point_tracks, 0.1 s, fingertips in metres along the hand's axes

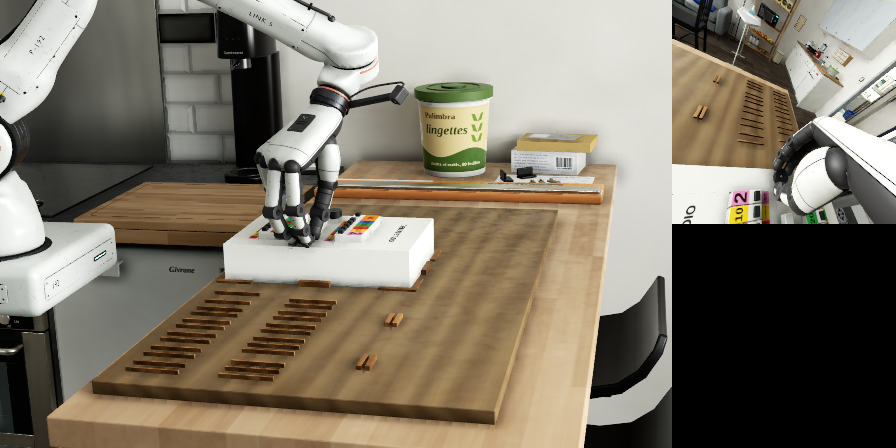R -43 11 1733, 4 97 24, -69 20 -69, 16, tips 16 49 176, 35 83 178, 9 88 178, -14 61 80, -31 59 72. Base. Camera 544, -4 -97 -25
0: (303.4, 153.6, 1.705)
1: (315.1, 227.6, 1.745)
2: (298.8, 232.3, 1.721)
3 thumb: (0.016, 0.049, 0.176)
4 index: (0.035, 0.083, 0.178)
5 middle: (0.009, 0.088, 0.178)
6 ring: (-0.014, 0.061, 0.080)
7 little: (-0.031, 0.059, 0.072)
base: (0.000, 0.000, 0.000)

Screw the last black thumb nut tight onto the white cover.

0: (302.2, 154.7, 1.706)
1: (311.4, 229.6, 1.741)
2: (300.7, 232.1, 1.729)
3 thumb: (0.034, 0.072, 0.169)
4 index: (0.031, 0.072, 0.174)
5 middle: (0.008, 0.074, 0.173)
6 ring: (-0.014, 0.062, 0.079)
7 little: (-0.030, 0.059, 0.072)
